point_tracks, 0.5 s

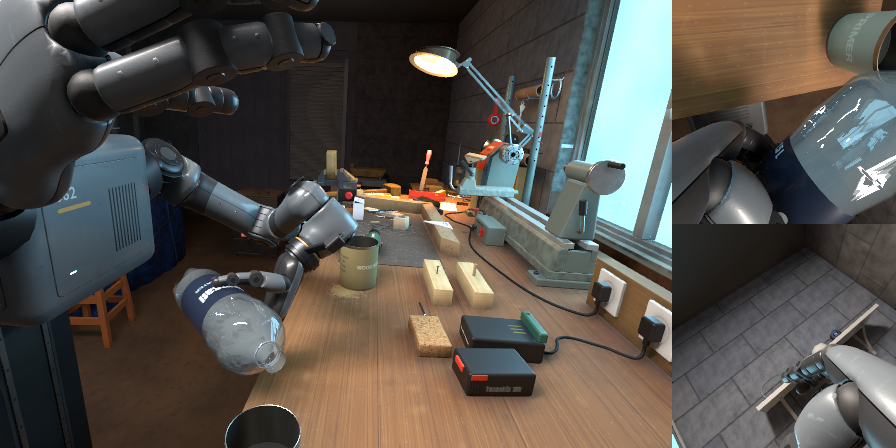R -52 -95 203, 82 -27 51, 48 -19 -86, 96, tips 17 -13 122, 29 106 124, 6 107 125, -18 107 121. L -168 130 558, -89 11 -45, -1 -98 -21, 80, tips 15 -3 124, 28 -100 125, 6 -98 125, -17 -99 121. Camera 428, 4 -96 -27
0: (-55.6, 58.8, 0.141)
1: (219.0, 100.1, 0.253)
2: (276.2, -33.6, 0.153)
3: (0.017, -0.013, 0.122)
4: (0.029, 0.106, 0.124)
5: (0.006, 0.107, 0.125)
6: (-0.018, 0.107, 0.121)
10: (297.8, 293.4, 0.612)
11: (221.4, 277.5, 0.547)
12: (226.4, 338.9, 0.568)
13: (0.015, -0.003, 0.124)
14: (0.028, -0.100, 0.125)
15: (0.006, -0.098, 0.125)
16: (-0.017, -0.099, 0.121)

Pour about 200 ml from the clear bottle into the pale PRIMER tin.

0: (-54.7, 57.7, 0.142)
1: (218.7, 99.5, 0.253)
2: (275.4, -34.2, 0.154)
10: (323.8, 260.7, 0.705)
11: (267.0, 252.6, 0.622)
12: (271.6, 300.0, 0.637)
13: (0.018, -0.029, 0.124)
14: (0.027, -0.086, 0.128)
15: (0.006, -0.086, 0.125)
16: (-0.017, -0.095, 0.121)
